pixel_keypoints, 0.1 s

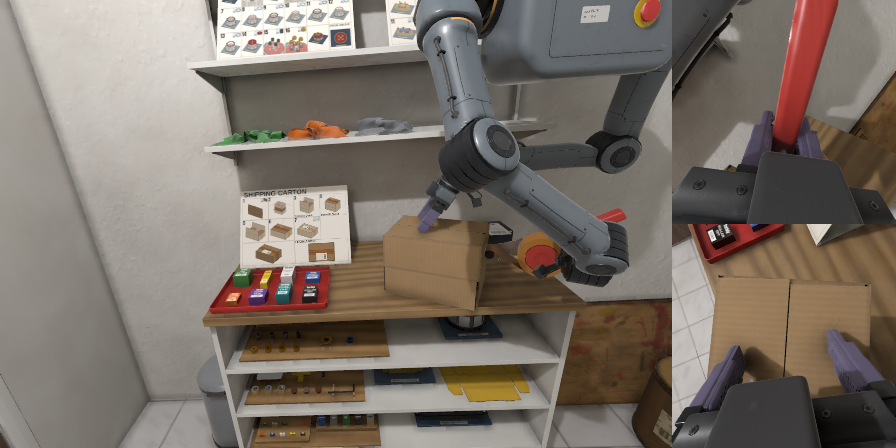R 261 -8 954, -47 78 42, 25 -35 91, 93. L 583 19 798, 45 -31 84, 54 84 2, 26. Base. Camera 545, -7 -94 -34

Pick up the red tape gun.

R611448502586509498586489506 L739537500731514501728504500 B500500500
